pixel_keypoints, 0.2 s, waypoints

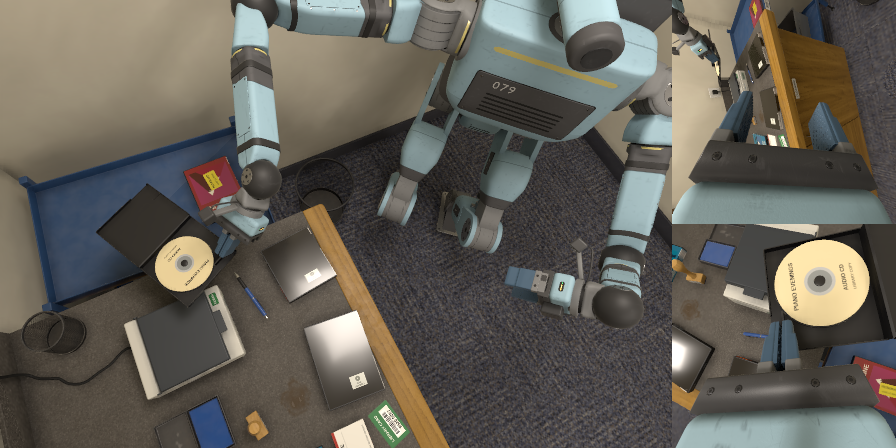R -231 51 848, -50 79 35, -80 -57 16, 2. L 371 122 832, -78 -16 60, 50 42 76, 70. Camera 1872, 8 -36 -93

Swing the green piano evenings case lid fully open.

R392470503358520512356511513 L745611500681596500674576500
